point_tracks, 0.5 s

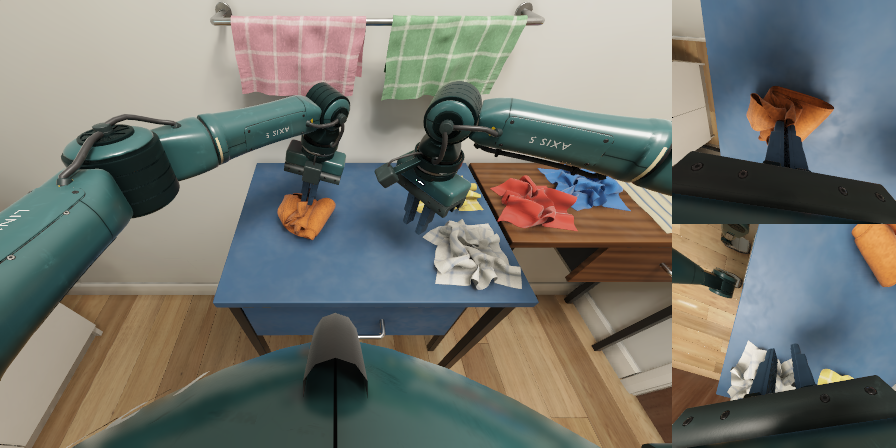R 146 -4 512, -1 66 75, -57 -62 53, 20. L -62 -58 615, -23 66 72, 97 24 8, 3. Base. Head 0 48. Camera 666, 0 -67 -74
0: (432.6, 168.2, 0.422)
1: (422.7, 227.8, 0.501)
2: (406.7, 214.3, 0.523)
10: (316.6, 150.9, 0.529)
11: (311.9, 198.2, 0.616)
12: (301.8, 195.6, 0.614)
base: (0.000, 0.000, 0.000)
head: (-0.002, 0.838)

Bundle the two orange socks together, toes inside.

0: (432.5, 168.2, 0.422)
1: (422.6, 227.8, 0.501)
2: (406.7, 214.3, 0.523)
10: (321.0, 153.9, 0.532)
11: (314.2, 200.1, 0.619)
12: (305.5, 197.7, 0.617)
head: (-0.002, 0.837)
